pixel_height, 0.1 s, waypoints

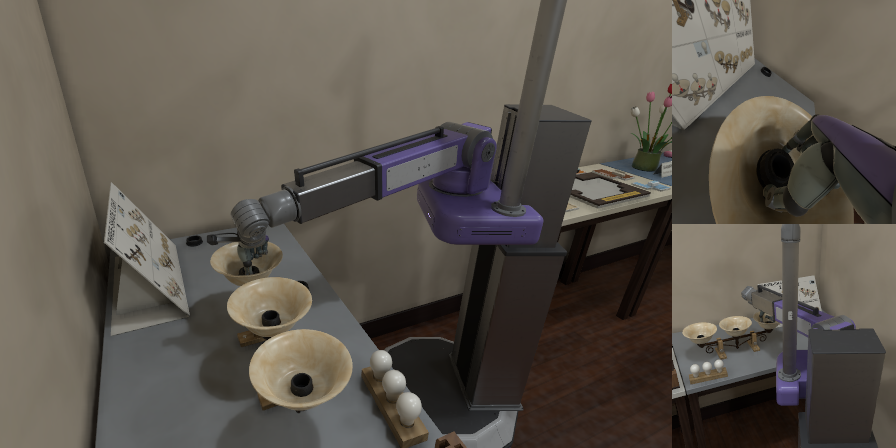R -220 586 906, 0 100 0, -21 0 98, 26, tips 15 14 122, 15 78 123, 7 32 70, -8 28 65, -17 31 57. Base. Camera 726, 1 44 90, 100 -1 0

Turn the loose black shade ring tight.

R248269140500462500501t500500500i501501500m500500501r500500500l501500500 B500501500
